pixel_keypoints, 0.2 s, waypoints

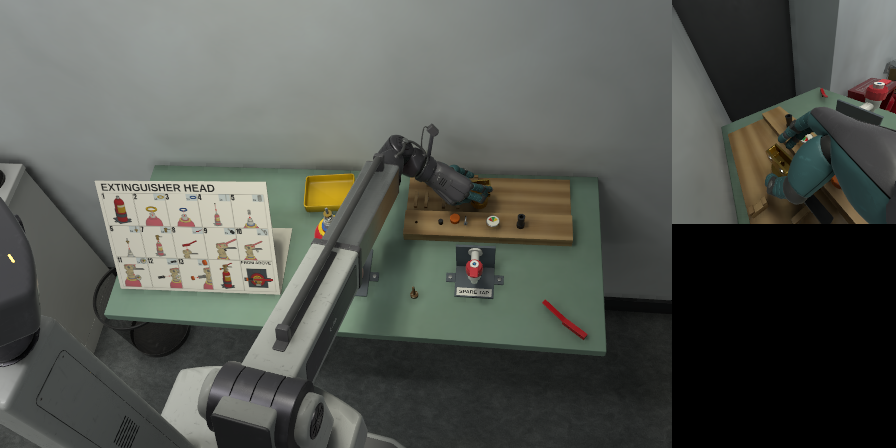R 343 -98 1766, 70 1 71, 53 66 -53, 48, tips 15 16 122, 24 79 123, 6 78 123, -9 31 78, -18 32 70. Base. Camera 1557, -15 -54 -83

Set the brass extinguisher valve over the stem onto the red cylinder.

R611441508630430509650460507t500500500i500500500m500500500r500500499l500500501 B500500500
